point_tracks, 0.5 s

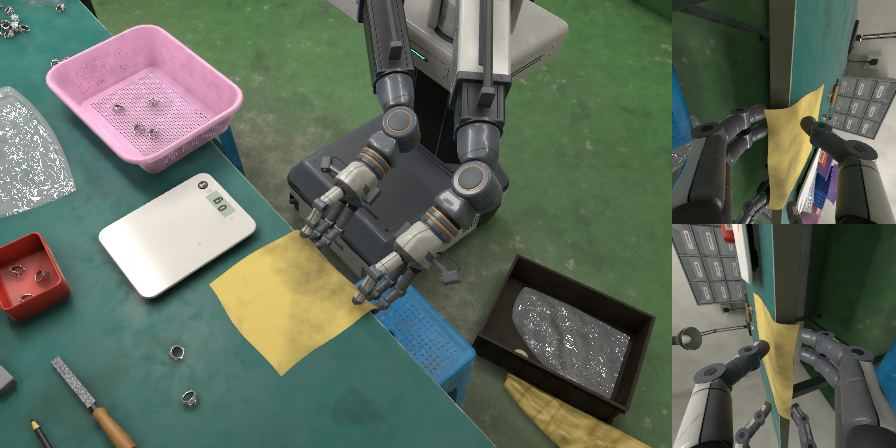R -40 19 979, -64 76 -13, 23 34 91, 31, tips 0 -25 146, 12 24 147, -12 24 147. L 50 119 903, -69 72 9, -39 -27 -88, 36, tips 0 27 145, 12 -26 147, -12 -26 147. Camera 1561, 1 -59 -81
0: (355.8, 181.6, 0.994)
1: (307.4, 229.0, 0.955)
2: (315.3, 238.7, 1.002)
3: (0.000, -0.025, 0.146)
4: (0.012, 0.024, 0.147)
5: (-0.012, 0.024, 0.147)
10: (419.8, 243.8, 0.893)
11: (360.3, 295.1, 0.879)
12: (372.3, 300.3, 0.928)
13: (0.000, 0.027, 0.145)
14: (0.012, -0.026, 0.147)
15: (-0.012, -0.026, 0.147)

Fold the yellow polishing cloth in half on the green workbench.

0: (357.4, 175.1, 0.982)
1: (310.1, 224.9, 0.953)
2: (314.8, 230.9, 0.981)
3: (0.000, -0.013, 0.146)
4: (0.012, 0.013, 0.147)
5: (-0.012, 0.013, 0.147)
10: (423.0, 236.3, 0.880)
11: (364.6, 289.2, 0.874)
12: (372.9, 293.1, 0.908)
13: (0.000, 0.018, 0.145)
14: (0.012, -0.017, 0.147)
15: (-0.012, -0.017, 0.147)
